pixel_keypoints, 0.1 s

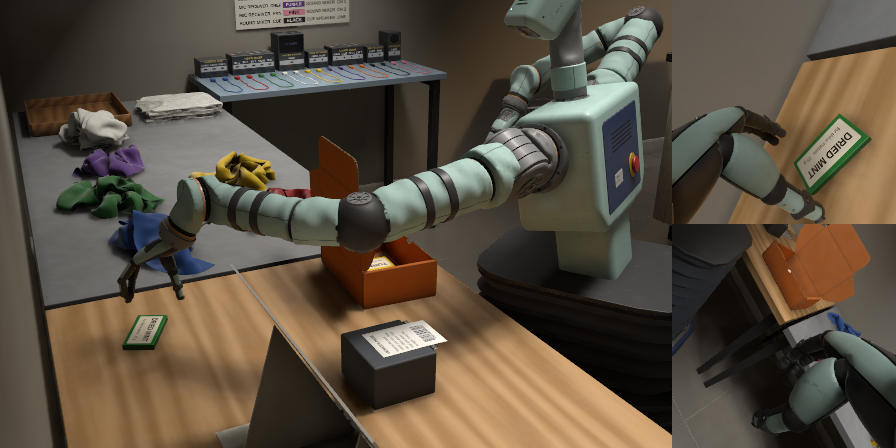R 412 -174 1899, -6 91 41, -75 23 -62, 50, tips 13 8 104, 18 71 105, 3 71 105. L -320 124 1325, 2 95 30, 100 -1 -3, 77, tips 12 5 105, 18 -84 105, 3 -84 106. Base. Camera 686, -2 -93 -37

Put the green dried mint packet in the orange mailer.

R668327500670392501651400499t500500500i500500500m500501500 L302511513332606513282607512m500500500 B500500500
